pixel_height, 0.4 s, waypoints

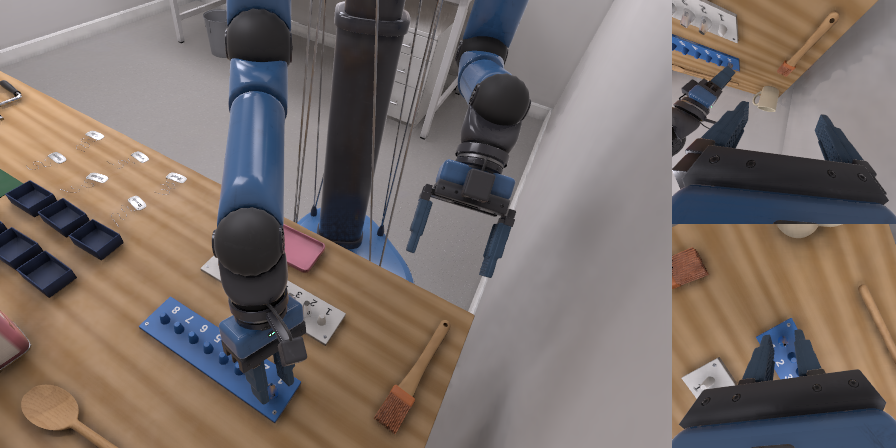R -37 545 199, 12 93 -34, -75 -14 -65, 31. L 194 408 327, -25 65 -71, 95 4 -30, 94. Base. Camera 593, 7 74 67, 100 -9 0

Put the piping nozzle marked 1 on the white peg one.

R272385032500500500500 L449255185 B500500500
